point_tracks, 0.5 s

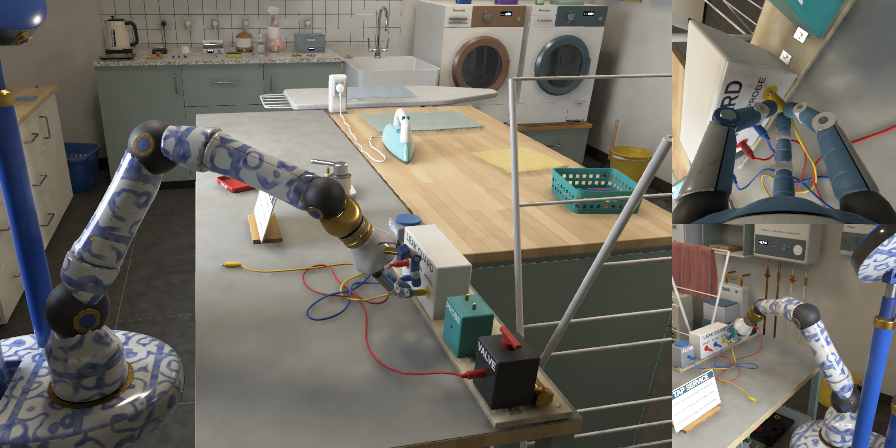R 135 120 1121, 62 65 44, -76 64 11, 5, tips 0 -17 147, 7 3 148, -6 3 148. Base. Camera 634, 2 -91 -41
0: (368.7, 246.1, 1.068)
1: (411.3, 281.9, 1.120)
2: (401.1, 290.3, 1.123)
3: (0.000, -0.017, 0.147)
4: (0.007, 0.003, 0.148)
5: (-0.006, 0.003, 0.148)
base: (0.000, 0.000, 0.000)

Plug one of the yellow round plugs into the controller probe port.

0: (380.3, 243.1, 1.072)
1: (421.3, 279.7, 1.124)
2: (413.2, 286.3, 1.126)
3: (0.000, -0.017, 0.146)
4: (-0.005, 0.000, 0.142)
5: (0.005, -0.001, 0.141)
